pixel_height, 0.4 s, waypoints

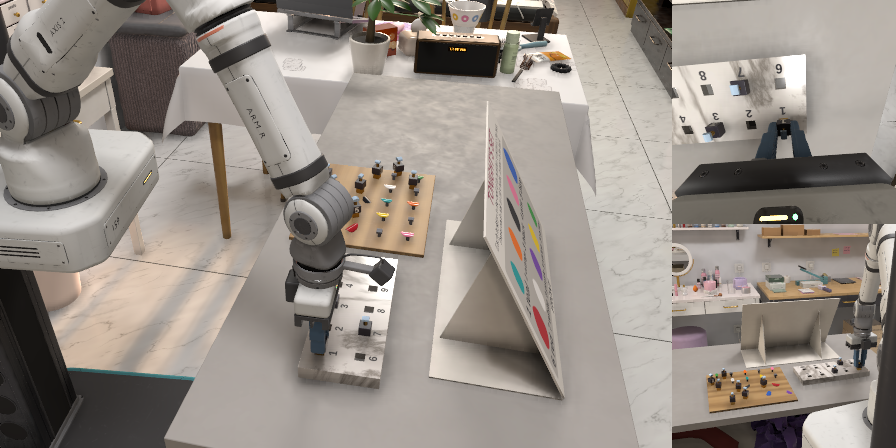R -14 648 636, 1 100 0, -17 0 -99, 18. Base. Camera 699, 1 57 82, 100 -1 0

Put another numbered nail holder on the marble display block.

R319341044500500500495 B500500500
